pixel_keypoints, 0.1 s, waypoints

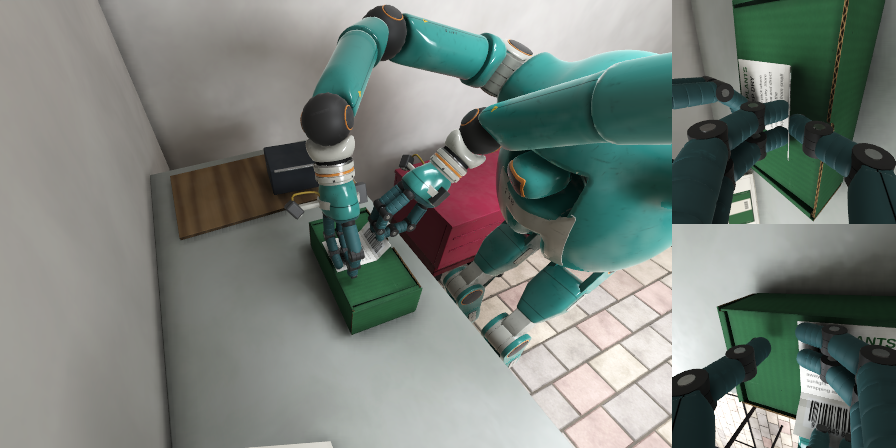R 20 67 555, 14 91 39, -34 -33 88, 19, tips 0 -19 146, 12 17 146, -12 18 146. L 80 13 600, -65 68 34, 68 33 65, 0, tips 0 11 143, 12 -3 145, -12 -2 145. Base. Camera 530, 0 -72 -70

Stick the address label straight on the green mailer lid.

R500460504515567500506551508t500499499i500502501m500501500 L592438502t500495498i500504498m500505497 B500500500
